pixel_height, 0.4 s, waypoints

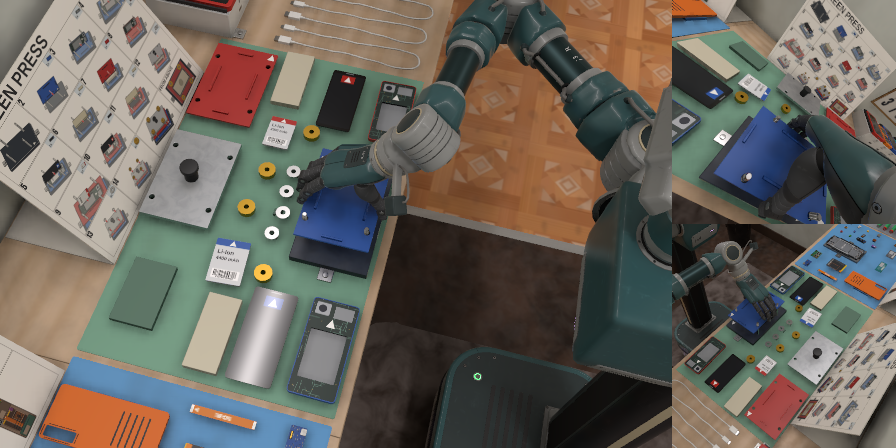R 32 986 591, -1 100 -2, -97 -1 24, 96, tips 16 -17 120, 21 114 119, 5 113 122, -12 113 118, -28 106 101. Base. Camera 1051, 2 87 49, 100 -2 0

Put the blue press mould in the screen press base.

R341204066504501498500t497514503i500491503m500494501r501493502l500501500 B500500500
